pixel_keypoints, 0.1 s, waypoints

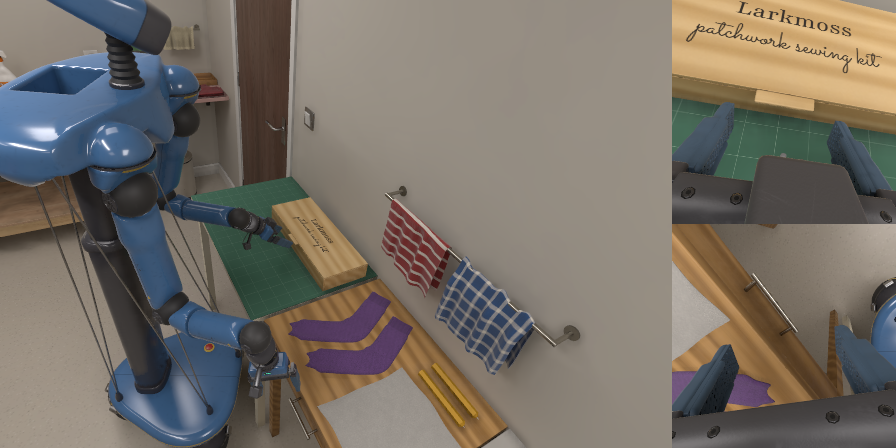R -156 444 1078, 16 78 60, -99 15 7, 94. L -211 50 1581, 61 31 72, 49 56 -66, 94. Base. Camera 1108, 10 -79 -60

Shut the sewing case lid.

R431704500 L419485473445518476433493477 B500501500
